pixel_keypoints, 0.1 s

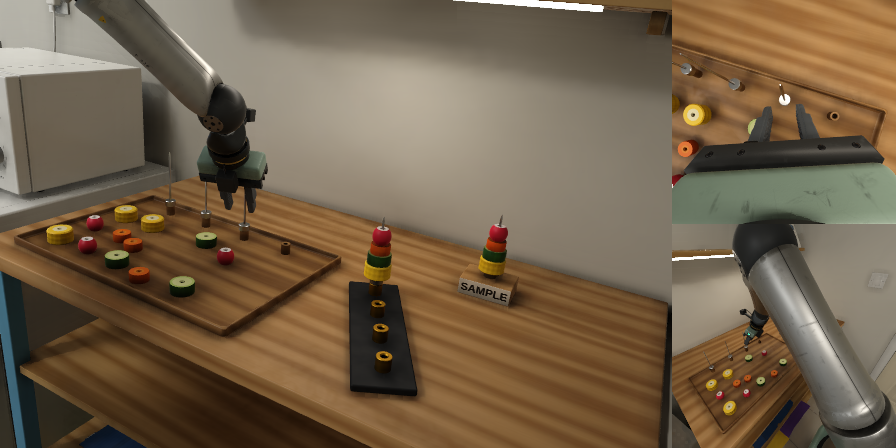R -179 -38 1071, 0 64 77, 98 13 -11, 33. Base. Camera 454, 8 -93 -36

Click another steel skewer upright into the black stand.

R397406516 B500500500
